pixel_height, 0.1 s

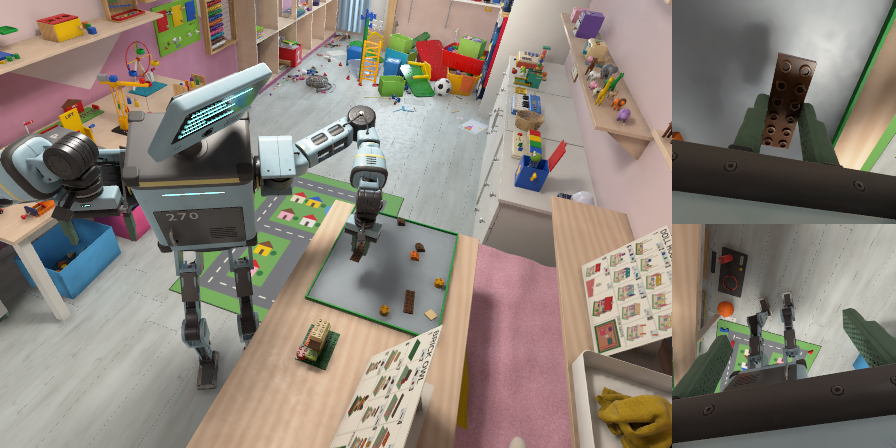R -468 655 674, 0 100 0, -98 0 -19, 110. L 155 966 998, -1 100 1, -92 -1 39, 31. Base. Camera 1081, 5 65 76, 100 -8 0

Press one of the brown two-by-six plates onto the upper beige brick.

R103236425 L353257124500499500469 B500500500
